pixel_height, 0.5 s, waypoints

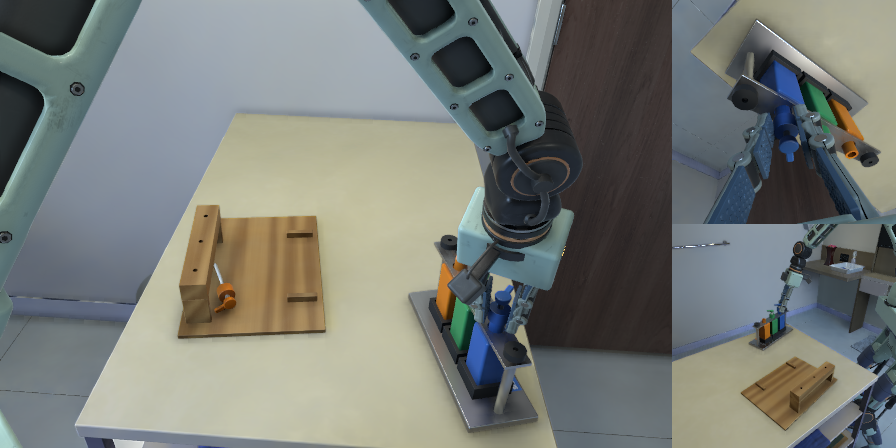R 202 474 501, 15 94 31, -89 -1 46, 25. Base. Camera 623, 1 57 82, 100 -2 0

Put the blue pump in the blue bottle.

R499312148500500500490 B500500500
